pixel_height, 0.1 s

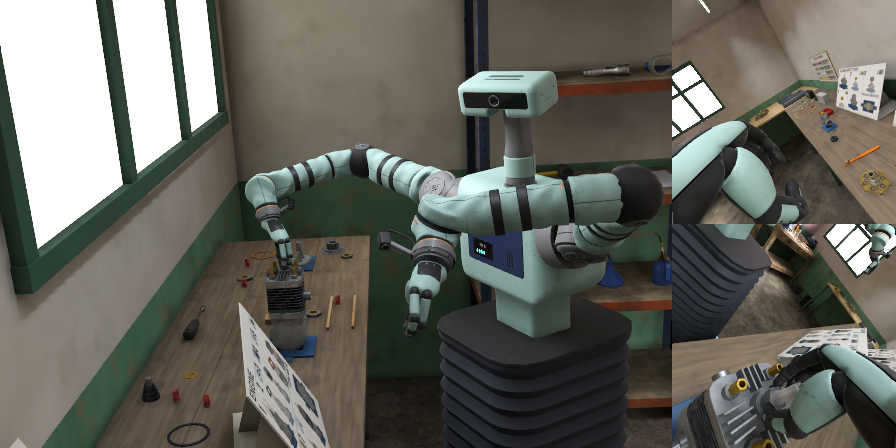R -179 647 1885, -1 100 0, 37 1 -93, 22, tips 12 23 104, 20 58 105, 4 57 104. L 71 473 1020, -31 91 -28, 0 30 95, 13, tips 14 -21 91, 14 -57 91, 6 -36 62. Base. Camera 886, -2 28 96, 100 7 0

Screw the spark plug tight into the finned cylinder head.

R282262238500451499515t500491500i500505500m501507501 L406336413500500500501t500500500i500500500m500500500 B500500500
